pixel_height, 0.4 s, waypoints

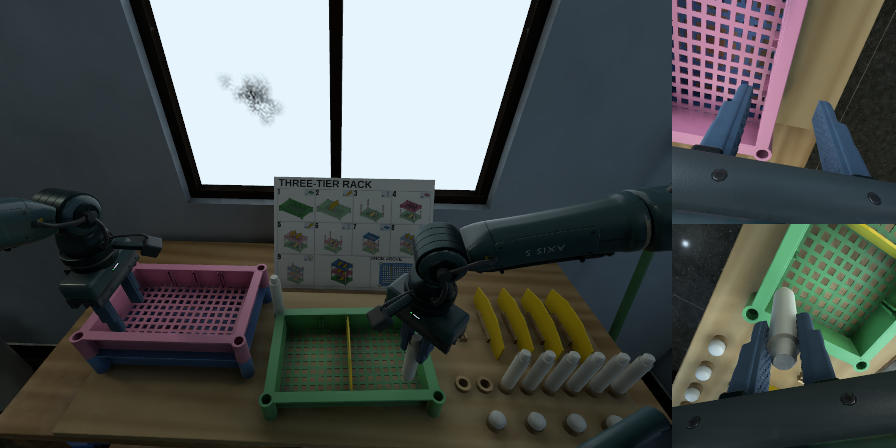R 128 478 301, 0 100 0, -68 0 74, 22. L -366 458 362, 0 100 0, -2 0 -100, 50. Base. Head -22 37. Camera 673, 0 60 80, 100 0 0

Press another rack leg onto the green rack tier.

R314360198500500501478 L125309215 B500500500
